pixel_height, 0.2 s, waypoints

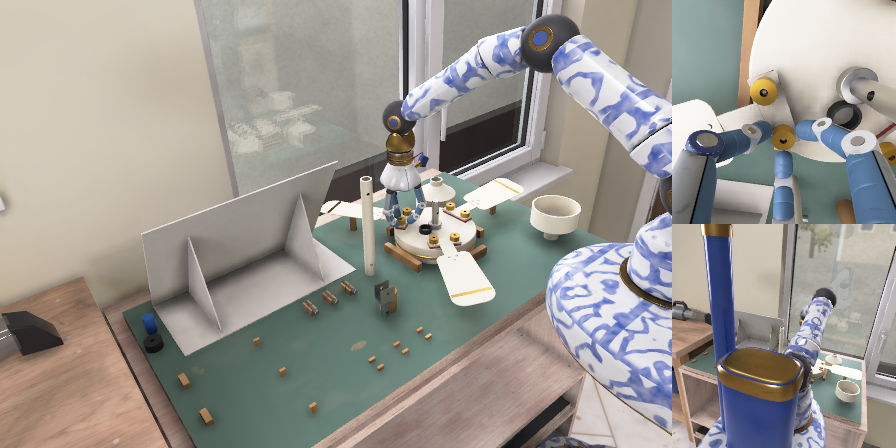R 109 632 1047, 0 100 0, 29 0 -96, 27, tips 0 -21 147, 19 10 146, -19 10 147. Base. Camera 733, -4 52 85, 100 8 0

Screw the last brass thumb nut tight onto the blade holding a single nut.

R400217101500452501491t500505500i496498500m504498500 B500500500
